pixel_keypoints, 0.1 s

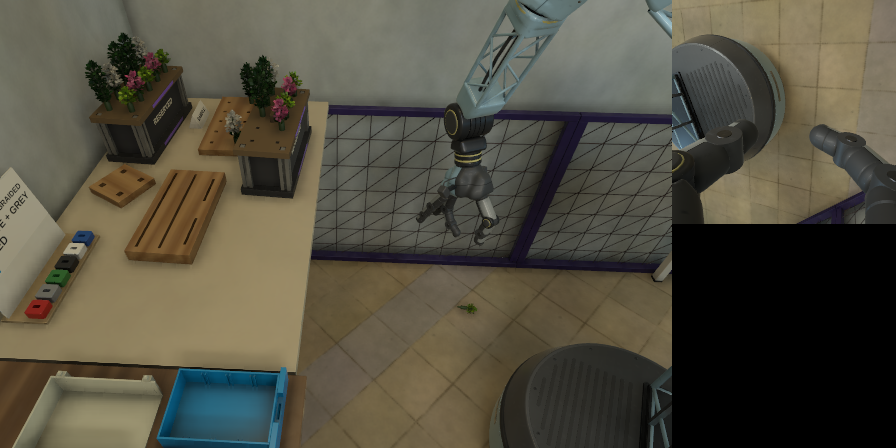R 322 20 1083, 12 90 42, -60 -27 75, 44, tips 0 -35 176, 30 125 157, 0 33 178, -30 125 157. Base. Camera 1521, 0 -71 -70

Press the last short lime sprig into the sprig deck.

R633449544641522531619510536t500500500i500501500m500500500r500500500 B500500500
